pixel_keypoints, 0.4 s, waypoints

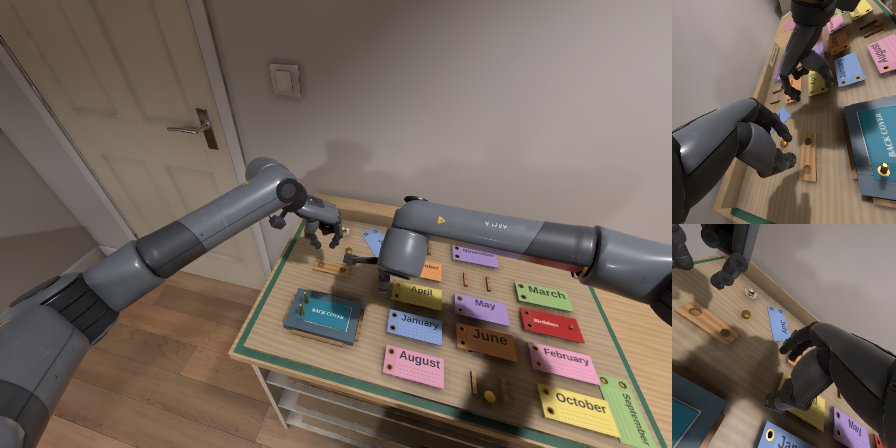R 118 123 674, -1 74 68, 26 -65 71, 65, tips 17 6 123, 27 87 125, 6 88 125, -13 40 66. L -27 44 685, 0 73 68, -97 17 -18, 7, tips 17 -29 123, 25 -63 125, 6 -44 75, -13 -40 67. Base. Camera 623, 0 -73 -68

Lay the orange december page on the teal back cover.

R594499578583571568583531569t500500500i500500500m500500500r500500500 L486468500482527499496524501t500501500i500500500m500499499r500500500 B500500500
